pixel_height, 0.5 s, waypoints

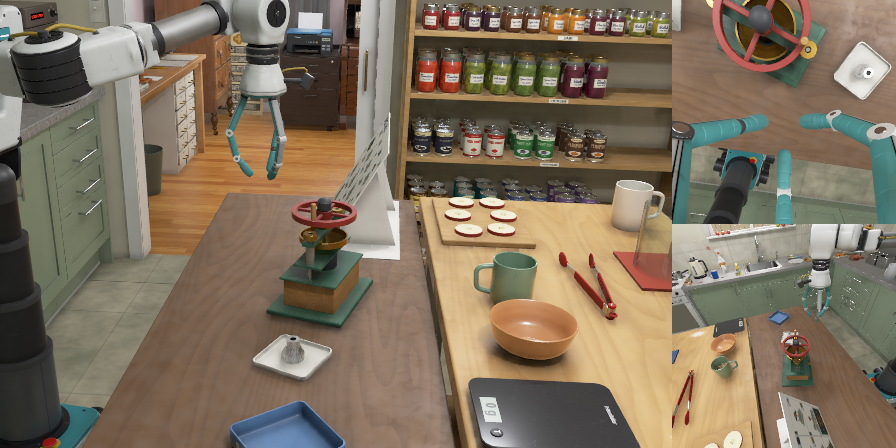R -127 404 1295, 0 100 0, -39 0 -92, 38, tips 0 -25 199, 22 13 200, -22 13 200. Base. Camera 700, 1 37 93, 100 -3 0

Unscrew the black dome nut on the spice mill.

R263168296500500500501t500500500i500500500m500500500 B521470536
